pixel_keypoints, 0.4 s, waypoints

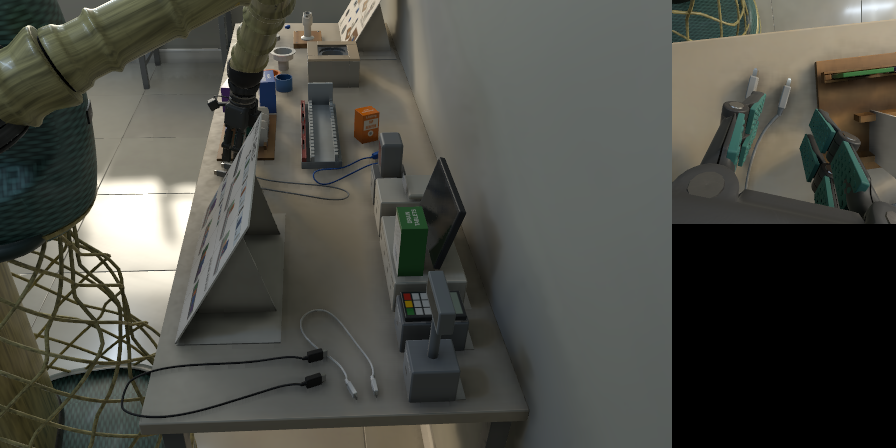R -255 -188 1643, -17 77 62, 34 -54 77, 50. Base. Camera 853, 1 -82 -58

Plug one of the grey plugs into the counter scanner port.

R405339504396407507407392501 B500500500
